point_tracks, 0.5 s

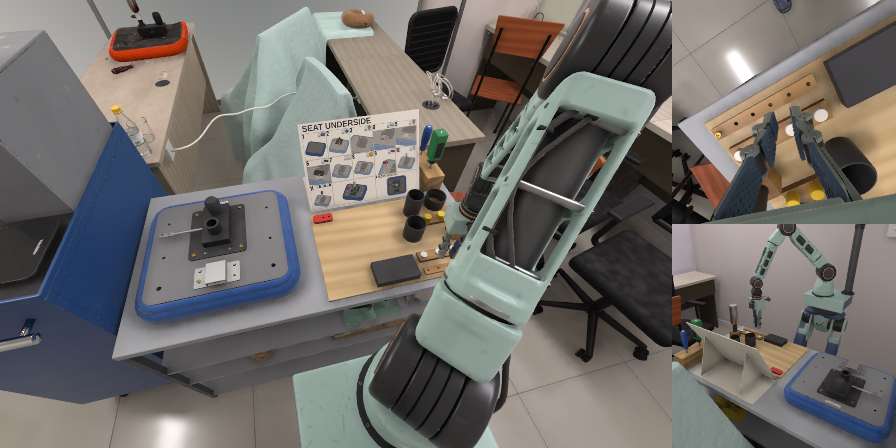R 326 81 818, -1 62 78, -100 -2 1, 20. Base. Camera 773, 0 -62 -78
0: (462.2, 225.5, 0.724)
1: (454.1, 251.0, 0.818)
2: (440.4, 250.7, 0.818)
base: (0.000, 0.000, 0.000)

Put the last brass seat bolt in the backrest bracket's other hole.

0: (498.3, 224.4, 0.743)
1: (486.7, 249.5, 0.837)
2: (473.3, 249.2, 0.838)
